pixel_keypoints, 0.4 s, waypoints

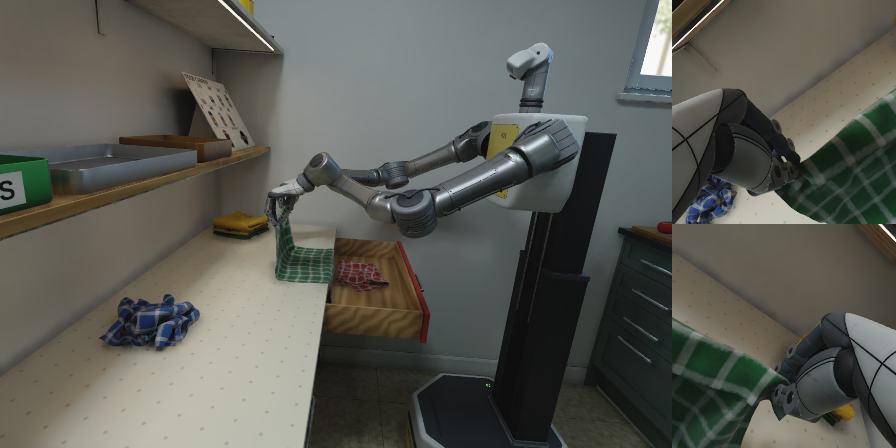R -199 -59 1476, -23 93 28, -97 -25 5, 0, tips 18 46 133, 25 58 136, 5 56 135, -11 51 131. L -190 -10 1205, -23 94 27, 97 23 2, 0, tips 18 -45 134, 25 -58 136, 7 -57 136, -11 -51 131. Base. Camera 1313, 7 -96 -26

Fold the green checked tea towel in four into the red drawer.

R460435502458479501453478501t504532483i495477489m500489495r500500500 L455445502453499501447497501t501492497i499507497m500503499
